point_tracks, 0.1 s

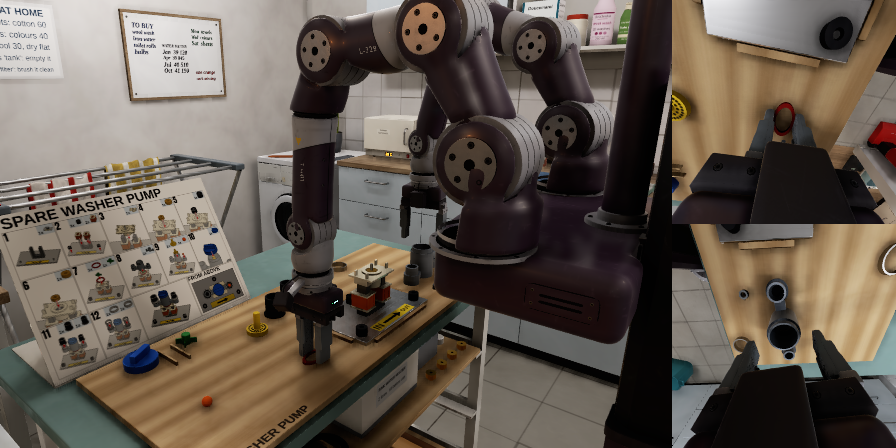R 210 26 1172, 1 96 29, -86 -14 49, 78. L -37 222 844, 1 96 28, 78 17 -61, 28. Base. Camera 482, -1 -96 -29
0: (423.2, 185.4, 1.138)
1: (440.8, 236.8, 1.148)
2: (402.7, 230.9, 1.196)
10: (312.1, 286.5, 0.810)
11: (324.2, 354.4, 0.829)
12: (303.4, 345.2, 0.858)
base: (0.000, 0.000, 0.000)

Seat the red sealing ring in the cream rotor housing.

0: (423.0, 189.9, 1.141)
1: (440.5, 241.1, 1.151)
2: (402.5, 235.1, 1.199)
10: (312.2, 282.8, 0.808)
11: (323.8, 350.7, 0.828)
12: (303.9, 342.0, 0.856)
